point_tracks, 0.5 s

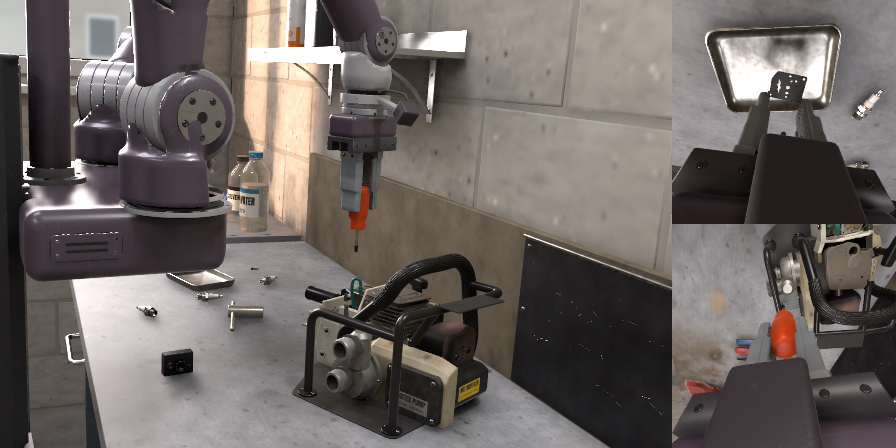R 33 -32 1081, -5 98 20, 68 -11 73, 25. L -317 68 1708, -6 98 19, 46 20 -87, 31. Base. Camera 1394, 5 -98 -20
0: (363.1, 115.6, 1.057)
1: (347.6, 201.7, 1.064)
2: (368.3, 198.9, 1.097)
10: (196.0, 200.6, 1.685)
11: (198.1, 255.7, 1.686)
12: (191.4, 250.3, 1.731)
base: (0.000, 0.000, 0.000)

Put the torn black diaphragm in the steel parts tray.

0: (363.1, 115.6, 1.057)
1: (353.5, 200.8, 1.073)
2: (362.7, 199.6, 1.088)
10: (198.4, 209.0, 1.691)
11: (200.5, 263.8, 1.693)
12: (193.8, 258.3, 1.737)
